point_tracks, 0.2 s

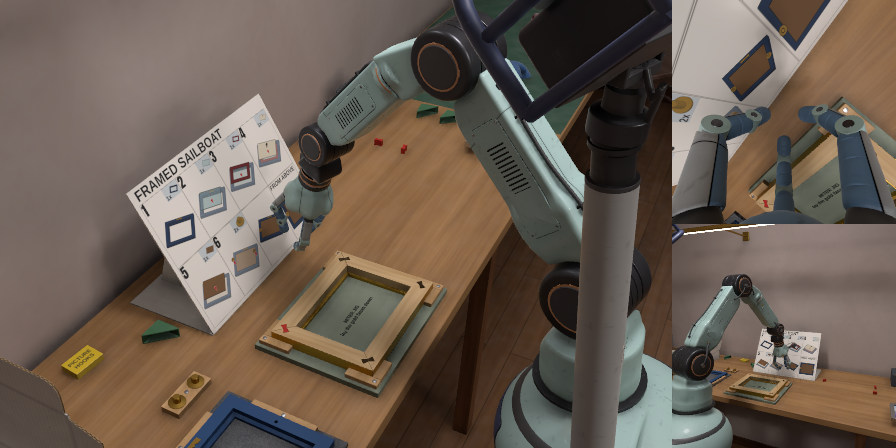R -75 17 1560, -23 64 73, 89 44 -10, 38, tips 0 -26 146, 24 14 147, -23 14 147. Base. Camera 1021, 0 -81 -59
0: (309.4, 190.4, 1.472)
1: (283.2, 225.4, 1.563)
2: (309.5, 238.3, 1.557)
3: (0.000, -0.026, 0.146)
4: (0.024, 0.014, 0.147)
5: (-0.023, 0.014, 0.147)
base: (0.000, 0.000, 0.000)

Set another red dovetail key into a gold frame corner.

0: (309.6, 190.3, 1.473)
1: (283.4, 225.2, 1.563)
2: (309.7, 238.2, 1.558)
5: (-0.024, 0.014, 0.147)
base: (0.000, -0.034, 0.000)
